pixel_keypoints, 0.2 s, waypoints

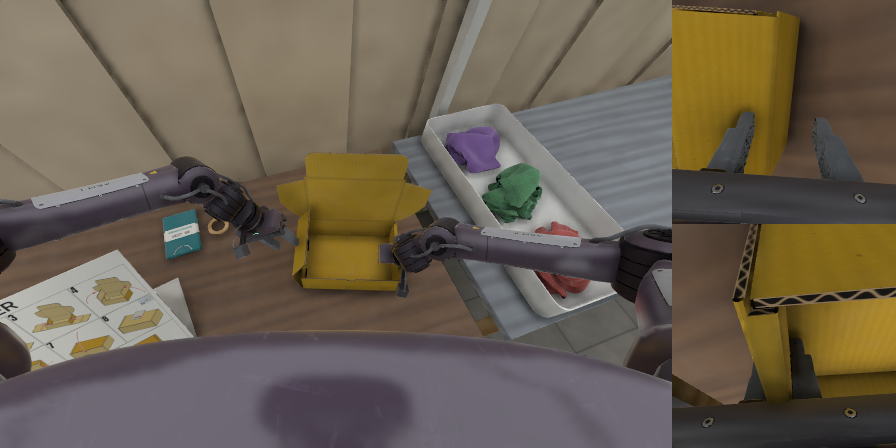R 164 87 798, 0 12 99, -100 -2 1, 9. L -131 49 719, 45 46 77, -89 20 40, 49. Base. Head 0 60. Camera 1537, 0 -50 -87

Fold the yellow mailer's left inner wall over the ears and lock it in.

R564549519559547517552547517 L442506550460539545487528526 B500500499
